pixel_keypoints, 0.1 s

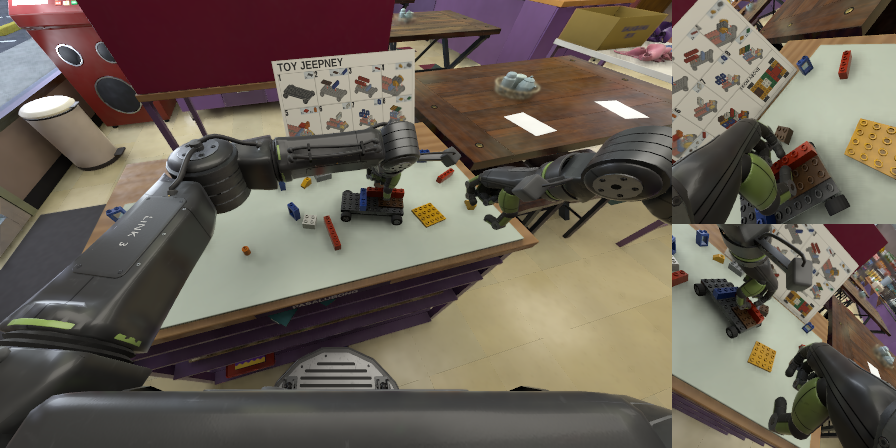R 299 -22 469, 2 62 79, -26 -76 60, 19, tips 17 24 106, 17 71 108, 6 44 74, -10 40 66, -21 39 60. L 129 -82 590, 1 64 77, -9 76 -64, 4, tips 18 -33 106, 18 -60 107, 6 -45 63, -10 -42 56, -22 -42 51. Base. Head 0 52. Camera 470, 0 -62 -79

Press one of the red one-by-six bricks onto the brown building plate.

R675413501646491505636475497t500500500i500499500m500500500r500500500l500499499 L556393503548456507547450498t500494498i501506497m500500500r500500501l501500500
